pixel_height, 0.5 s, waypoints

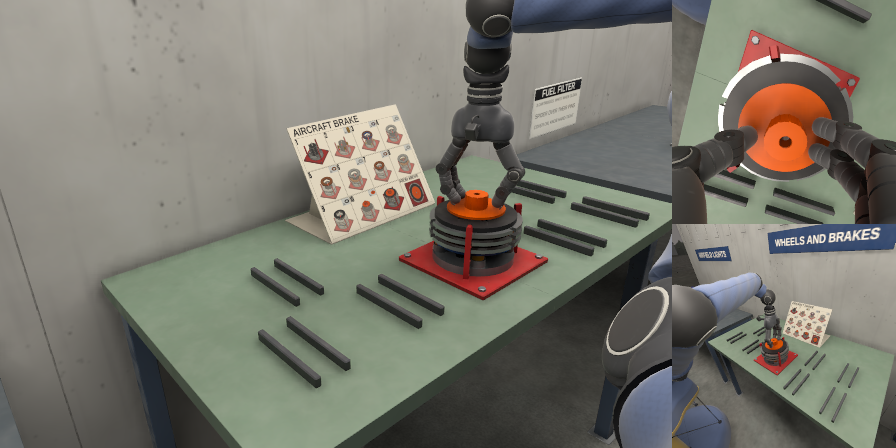R 257 369 944, 1 100 0, -85 1 53, 56, tips 0 -39 176, 15 39 177, -15 38 178. Base. Camera 513, -2 41 91, 100 4 0

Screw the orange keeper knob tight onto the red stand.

R479192147505500510506t500497501i500503500m500503500 B500500500
